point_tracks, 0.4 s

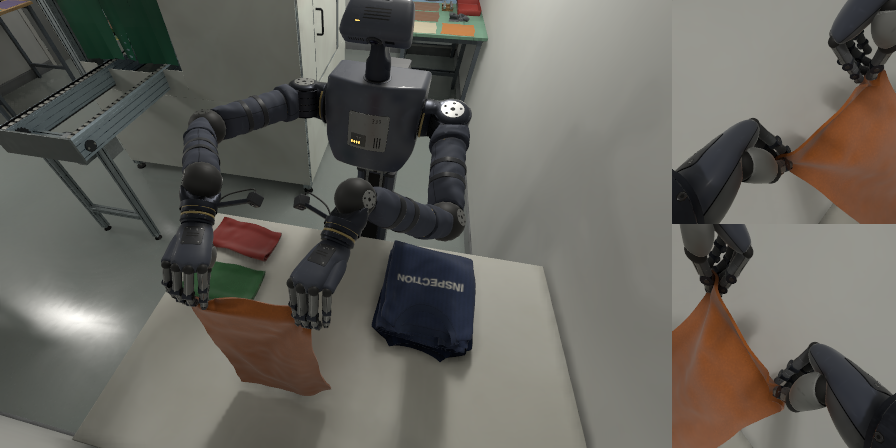R -245 137 587, -10 94 33, 15 34 -93, 0, tips 17 39 125, 21 55 127, 4 49 125, -13 47 122, -28 49 109. L -53 159 547, -10 94 34, 51 -24 82, 0, tips 15 -45 124, 23 -53 126, 3 -47 125, -13 -47 121, -28 -49 109. Base. Camera 1767, -1 -66 -75
0: (197.7, 237.1, 0.547)
1: (201.8, 294.9, 0.596)
2: (199.2, 301.0, 0.578)
3: (0.017, 0.039, 0.125)
4: (0.021, 0.055, 0.127)
5: (0.004, 0.049, 0.125)
6: (-0.013, 0.047, 0.122)
7: (-0.028, 0.049, 0.109)
10: (309.2, 252.9, 0.506)
11: (307.4, 314.0, 0.555)
12: (300.4, 319.7, 0.539)
13: (0.015, -0.045, 0.124)
14: (0.023, -0.053, 0.126)
15: (0.003, -0.047, 0.125)
16: (-0.013, -0.047, 0.121)
17: (-0.028, -0.049, 0.109)
base: (0.000, 0.000, 0.000)

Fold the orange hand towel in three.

0: (198.2, 236.5, 0.546)
1: (201.9, 294.3, 0.595)
2: (199.3, 300.4, 0.577)
3: (0.019, 0.073, 0.106)
4: (0.019, 0.031, 0.116)
5: (0.005, 0.041, 0.120)
6: (-0.013, 0.048, 0.122)
10: (310.2, 251.9, 0.506)
11: (308.2, 313.3, 0.554)
12: (301.2, 318.9, 0.538)
13: (0.019, -0.077, 0.106)
14: (0.019, -0.032, 0.117)
15: (0.005, -0.038, 0.120)
base: (0.000, 0.000, -0.001)
